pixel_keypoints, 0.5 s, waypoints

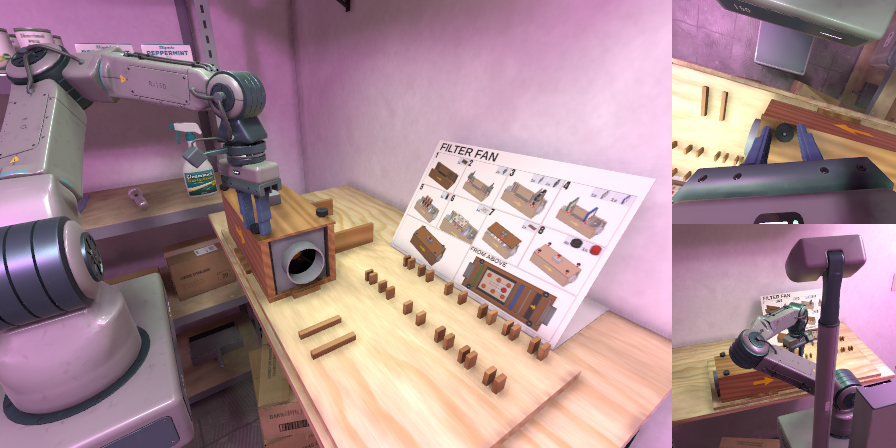R -147 2 579, 3 91 42, -78 -24 58, 36. Base. Camera 416, -4 -90 -42

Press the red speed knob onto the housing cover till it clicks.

R409386487430490485410479491 B500500500
